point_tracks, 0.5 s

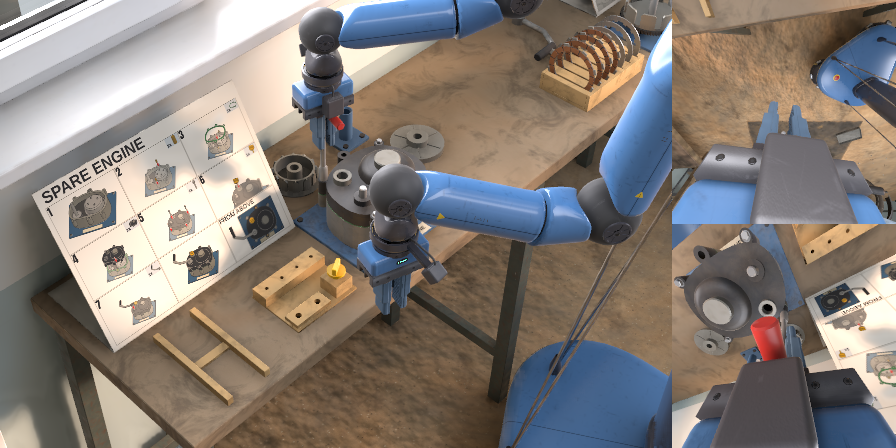R -22 -151 1884, 0 72 69, -87 34 -35, 10. L 83 115 1628, 0 72 69, 88 -33 33, 19. Base. Camera 1402, 0 -72 -70
0: (321.7, 81.7, 1.801)
1: (329.8, 134.5, 1.890)
2: (315.2, 139.9, 1.879)
10: (392.7, 243.0, 1.544)
11: (401.0, 294.5, 1.634)
12: (379.0, 303.4, 1.621)
base: (0.000, 0.000, 0.000)

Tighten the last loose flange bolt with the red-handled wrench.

0: (319.9, 81.8, 1.802)
1: (325.4, 139.3, 1.881)
2: (316.0, 135.2, 1.889)
10: (392.5, 243.0, 1.545)
11: (400.8, 294.5, 1.634)
12: (378.8, 303.4, 1.621)
